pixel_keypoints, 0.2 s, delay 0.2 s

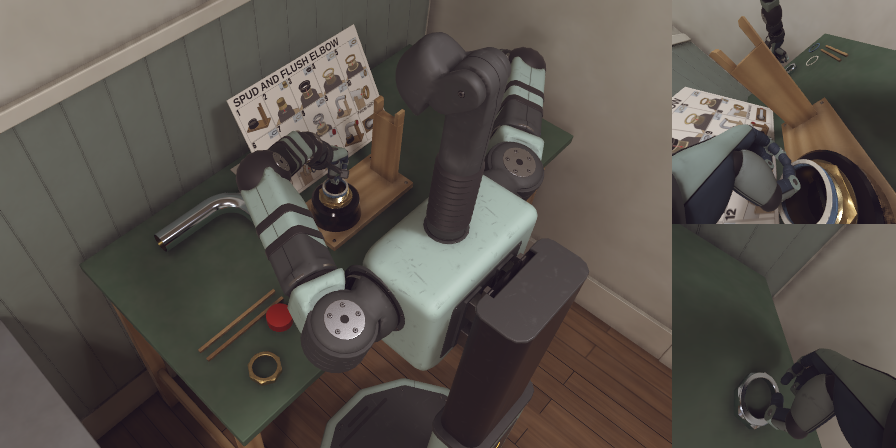R 397 -345 1771, 1 63 78, 17 -77 61, 6, tips 14 26 91, 15 53 92, 5 36 62, -8 34 55. L 11 -109 1516, 12 66 74, -43 71 -56, 0, tips 15 -32 91, 16 -43 92, 6 -38 53, -8 -36 47. Base. Camera 2013, 0 -62 -79

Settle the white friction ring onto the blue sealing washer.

R647262500640320499640309502t500499500i501500500m500500500r500500500 L497374500t500502500i500499500m500500500r500500500 B500500500
